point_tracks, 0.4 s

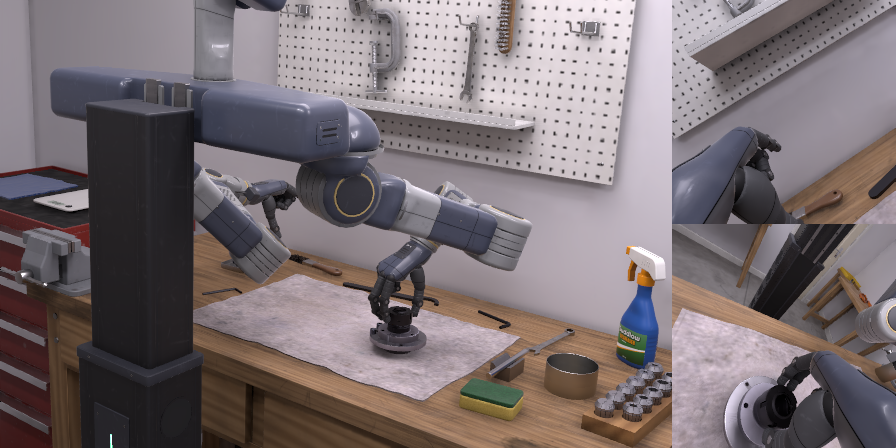R 123 172 1701, -5 97 26, -88 8 -47, 53, tips 16 12 124, 24 79 125, 6 81 125, -10 40 59, -22 40 54. L -103 -16 2045, 49 69 53, -58 71 -40, 69, tips 15 10 123, 15 -104 124, 6 -43 75, -10 -41 67, -21 -39 59. Base. Camera 677, 4 -97 -26
0: (402.0, 252.6, 1.670)
1: (413.6, 309.1, 1.718)
2: (381.9, 313.9, 1.684)
3: (0.016, 0.012, 0.124)
4: (0.024, 0.079, 0.125)
5: (0.006, 0.081, 0.125)
6: (-0.010, 0.040, 0.059)
7: (-0.022, 0.040, 0.054)
10: (263.9, 179.1, 1.982)
11: (279.6, 229.6, 2.028)
12: (302.3, 202.8, 2.063)
13: (0.015, 0.010, 0.123)
14: (0.015, -0.104, 0.124)
15: (0.006, -0.043, 0.075)
16: (-0.010, -0.041, 0.067)
17: (-0.021, -0.039, 0.059)
base: (0.000, 0.000, 0.000)

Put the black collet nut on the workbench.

0: (401.5, 252.9, 1.670)
1: (414.9, 310.6, 1.711)
2: (380.2, 313.2, 1.689)
3: (0.015, 0.012, 0.124)
4: (0.024, 0.081, 0.125)
6: (-0.009, 0.041, 0.063)
7: (-0.021, 0.039, 0.056)
10: (263.8, 179.2, 1.982)
11: (279.5, 229.6, 2.028)
12: (302.3, 202.8, 2.063)
14: (0.015, -0.104, 0.125)
15: (0.006, -0.043, 0.074)
